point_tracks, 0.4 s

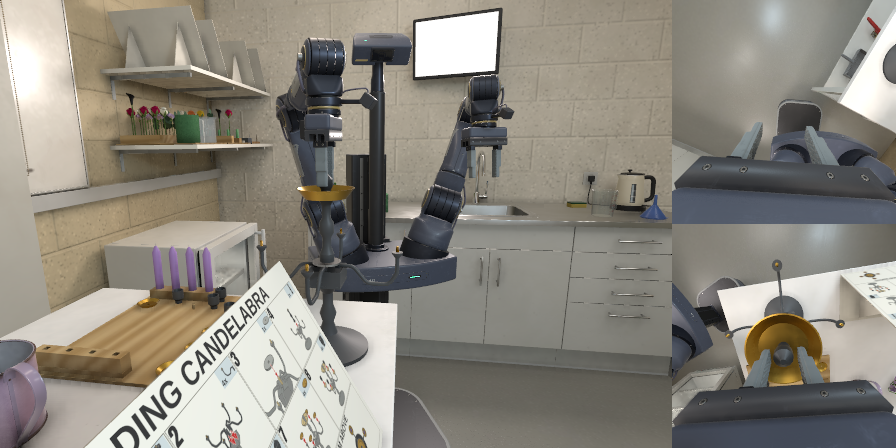R -21 -88 774, 1 98 20, -22 20 -95, 38. L 402 -138 1069, 4 100 9, -98 5 -21, 60. Base. Camera 1330, -1 -98 -20
0: (323.3, 115.1, 0.749)
1: (327.9, 176.9, 0.801)
2: (320.5, 179.6, 0.746)
10: (483.0, 127.4, 1.058)
11: (469.7, 172.7, 1.061)
12: (496.2, 171.9, 1.077)
base: (0.000, 0.000, 0.000)

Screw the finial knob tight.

0: (323.1, 114.8, 0.748)
1: (320.0, 176.8, 0.799)
2: (328.7, 179.4, 0.746)
10: (483.1, 127.4, 1.058)
11: (469.8, 172.7, 1.061)
12: (496.3, 172.0, 1.077)
